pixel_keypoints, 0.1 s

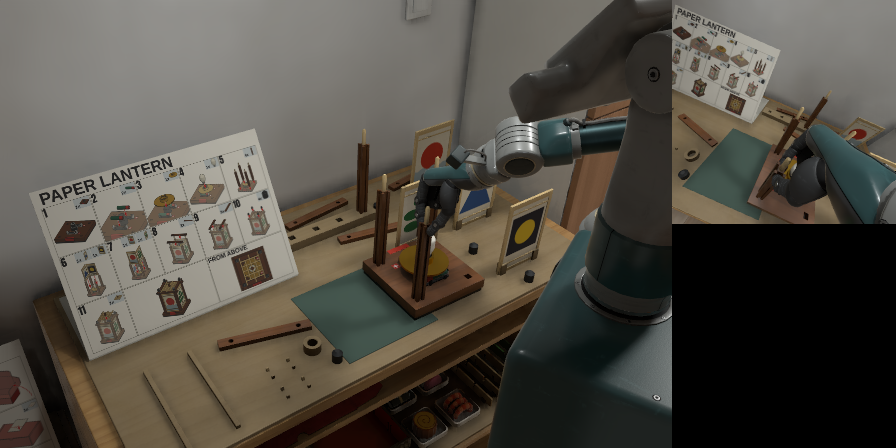R 156 1 1162, -26 86 43, -53 -51 68, 5, tips 16 32 123, 16 59 125, 6 45 62, -10 43 56, -22 42 51. Base. Camera 881, 0 -82 -58

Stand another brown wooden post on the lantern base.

R612406500593505502586496499t500499500i500499500m500500500r500500500l500500500
